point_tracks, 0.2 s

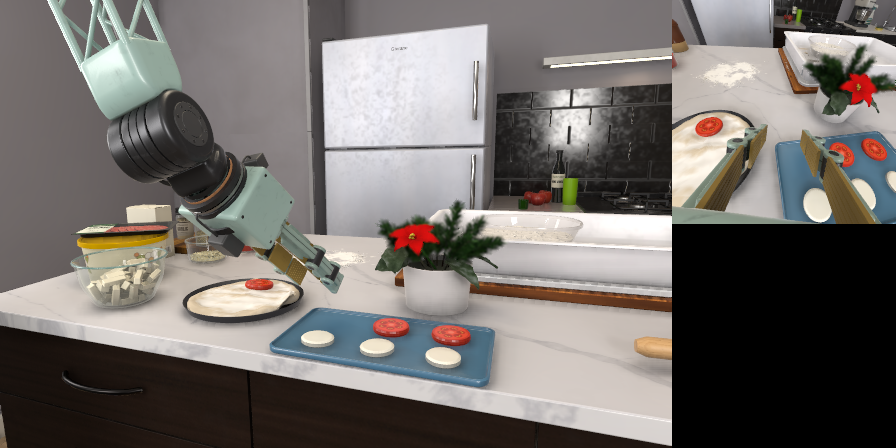R -39 83 752, 47 53 71, 80 9 -60, 67. Base. Camera 286, -2 -99 -17
0: (270.5, 236.1, 0.668)
1: (292.1, 269.3, 0.778)
2: (332.2, 277.5, 0.727)
base: (0.000, 0.000, 0.000)

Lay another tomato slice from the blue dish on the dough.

0: (293.9, 243.4, 0.639)
1: (315.4, 276.0, 0.751)
2: (359.4, 285.7, 0.693)
